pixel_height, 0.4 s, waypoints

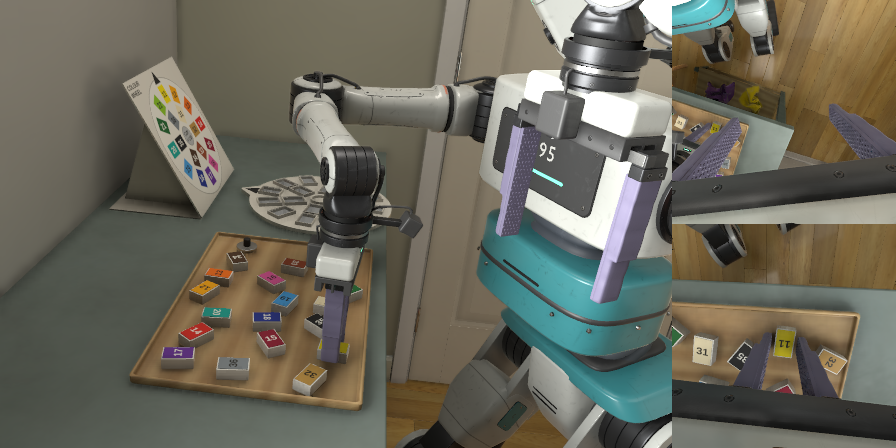R 40 523 743, 0 100 0, -17 0 -98, 36. L 236 265 554, 0 100 0, 41 0 -91, 128. Base. Camera 551, 3 41 91, 100 -8 0

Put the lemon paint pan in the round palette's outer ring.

R332342028500500500486 L552252285500500500500 B500500500
